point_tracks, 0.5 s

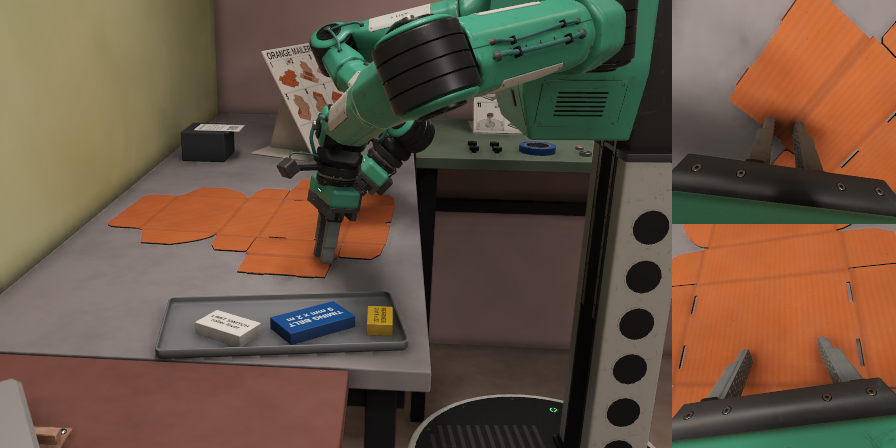R 1 -32 1475, -67 70 23, 1 -30 95, 80. L -20 47 1252, -16 95 27, -34 -31 89, 23. Base. Camera 465, 1 -95 -32
0: (377.8, 162.2, 1.448)
1: (335.3, 214.0, 1.428)
2: (335.9, 199.7, 1.523)
10: (334.2, 181.8, 1.219)
11: (318.8, 247.3, 1.270)
12: (327.3, 256.2, 1.233)
base: (0.000, 0.000, 0.000)

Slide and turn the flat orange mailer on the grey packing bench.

0: (377.2, 162.8, 1.449)
1: (334.9, 214.7, 1.429)
2: (335.5, 200.3, 1.524)
10: (338.1, 187.1, 1.218)
11: (323.0, 252.7, 1.269)
12: (332.6, 261.9, 1.231)
